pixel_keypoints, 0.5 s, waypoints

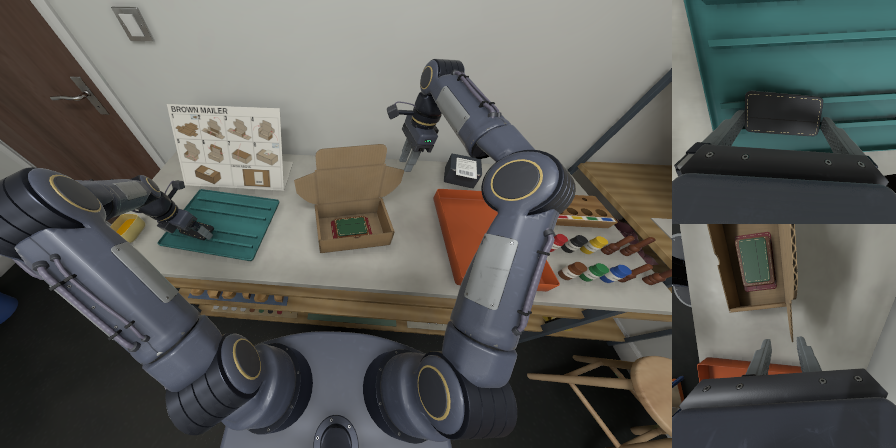R 209 -182 667, -10 62 78, -12 -79 60, 36. L -484 24 763, 6 46 88, 95 25 -20, 110. Base. Camera 649, 0 -61 -79

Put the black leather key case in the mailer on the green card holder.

R585349500572416500566399500 L332483506372516506346504504 B500500500
